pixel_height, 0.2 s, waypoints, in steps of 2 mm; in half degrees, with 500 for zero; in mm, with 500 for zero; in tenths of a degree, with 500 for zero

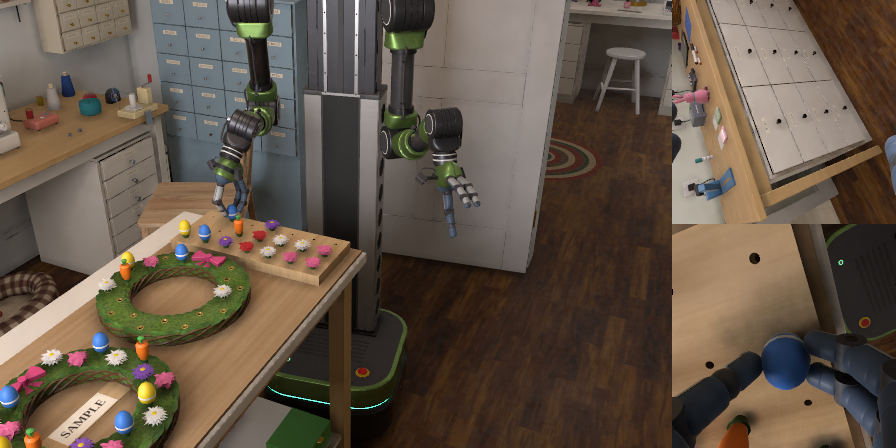R -296 859 1706, 0 100 0, 62 0 78, 26, tips 0 -22 145, 12 21 147, -12 21 147. L 294 747 1435, 21 56 -80, -14 83 55, 126, tips 0 75 145, 12 -74 147, -12 -74 147. Base. Camera 1795, 0 47 88, 100 0 0

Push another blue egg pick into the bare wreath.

R231209466500500500483t500504500i500497500m500497500
